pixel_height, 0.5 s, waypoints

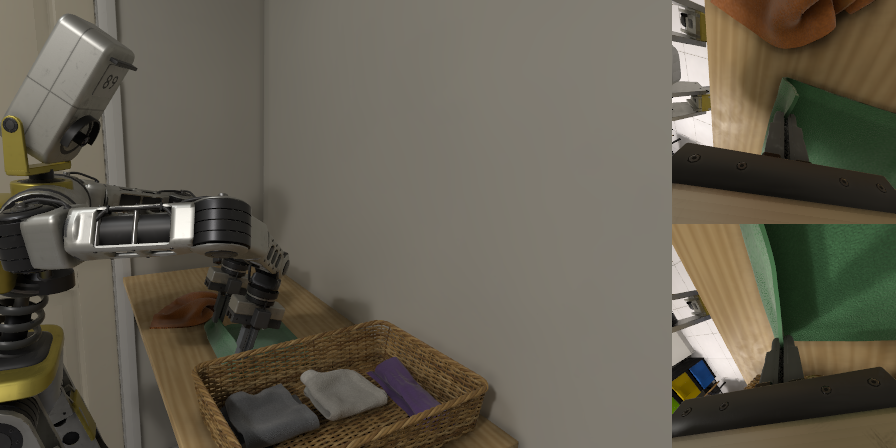R -184 480 883, -28 95 -16, 83 32 46, 3. L -281 480 1065, -28 95 -16, 83 32 45, 3. Base. Camera 532, 1 21 98, 100 -4 0

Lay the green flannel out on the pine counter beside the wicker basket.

R251358035489500520497 L227321036489500521498 B500500500
